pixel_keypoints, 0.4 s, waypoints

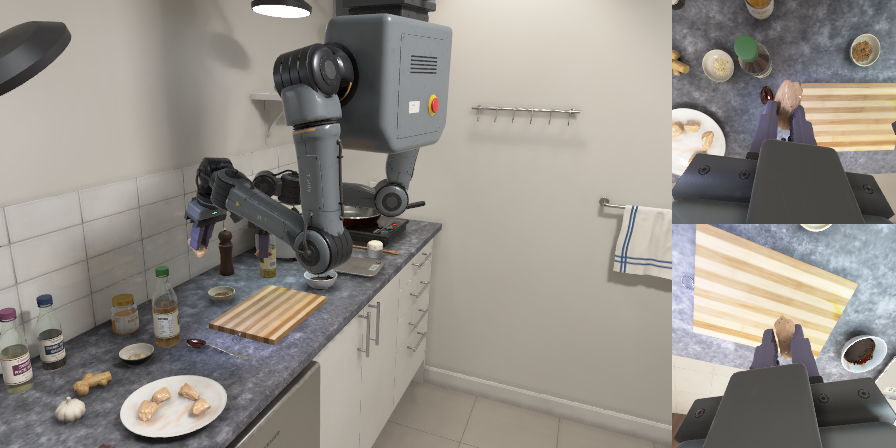R -216 83 1561, -6 94 32, -7 -33 94, 19. L -353 48 1348, -32 83 46, 58 -22 78, 18. Base. Camera 708, 1 -96 -28

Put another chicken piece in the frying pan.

R428483501427543503428537498 L373468501368524498360528503 B537375473
